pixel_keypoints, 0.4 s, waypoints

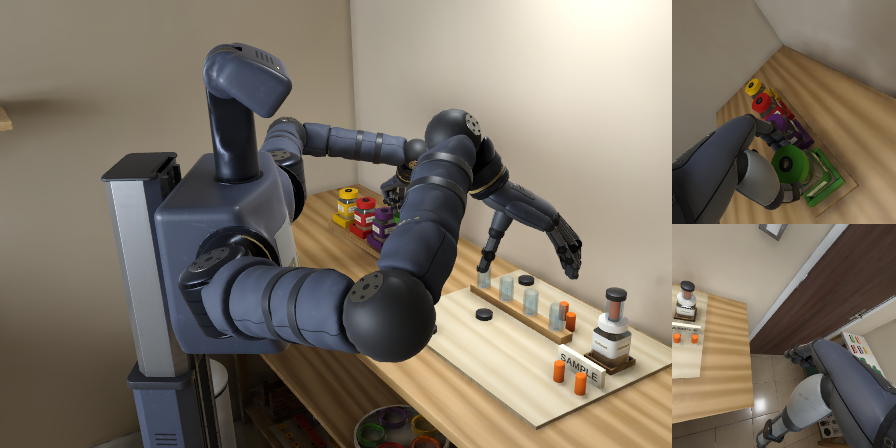R 269 58 1035, 5 92 39, 99 -2 -10, 96, tips 15 -12 123, 21 106 124, 4 106 125, -13 107 122, -28 104 102. L 177 -24 1897, 5 92 38, 37 34 -87, 47, tips 16 -14 125, 24 -76 126, 6 -76 125, -10 -43 56, -22 -42 51. Base. Camera 857, -5 -92 -39

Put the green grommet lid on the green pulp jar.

R691440500 L566425501571494505563485498t502470493i498516497m500515496r500500500l500500500 B500500500
